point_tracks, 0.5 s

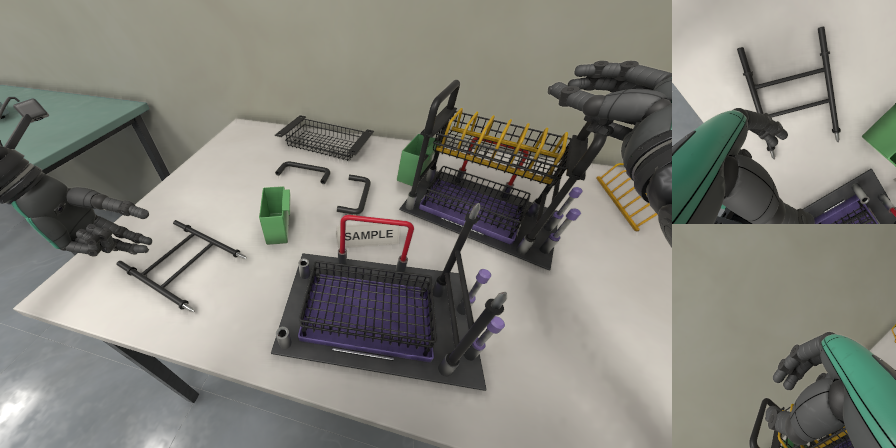R 293 -173 349, -48 -58 66, 86 -46 22, 25, tips 15 27 124, 23 67 125, 6 67 125, -10 40 66, -22 39 59. L -317 9 456, 89 32 33, 46 -52 -72, 84, tips 15 3 124, 23 -96 125, 7 -96 126, -9 -40 66, -22 -39 59. Base. Head 0 34. Camera 486, 0 -71 -71
0: (701.5, 115.3, 0.270)
1: (559.4, 89.9, 0.344)
2: (584.3, 77.1, 0.354)
3: (0.015, 0.027, 0.124)
4: (0.023, 0.067, 0.125)
5: (0.006, 0.067, 0.125)
6: (-0.010, 0.040, 0.066)
7: (-0.022, 0.039, 0.059)
10: (48.5, 202.8, 0.417)
11: (137.7, 210.9, 0.419)
12: (140.3, 243.7, 0.494)
13: (0.015, 0.003, 0.124)
14: (0.023, -0.096, 0.125)
15: (0.007, -0.096, 0.126)
16: (-0.009, -0.040, 0.066)
17: (-0.022, -0.039, 0.059)
base: (0.000, 0.000, 0.000)
head: (0.000, 0.601)

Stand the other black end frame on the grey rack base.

0: (701.5, 115.3, 0.270)
1: (559.5, 89.9, 0.344)
2: (584.4, 77.1, 0.354)
4: (0.023, 0.066, 0.125)
7: (-0.021, 0.039, 0.059)
10: (72.0, 192.6, 0.432)
11: (159.3, 226.1, 0.459)
12: (141.6, 241.8, 0.525)
16: (-0.009, -0.040, 0.065)
17: (-0.021, -0.039, 0.058)
head: (-0.001, 0.601)
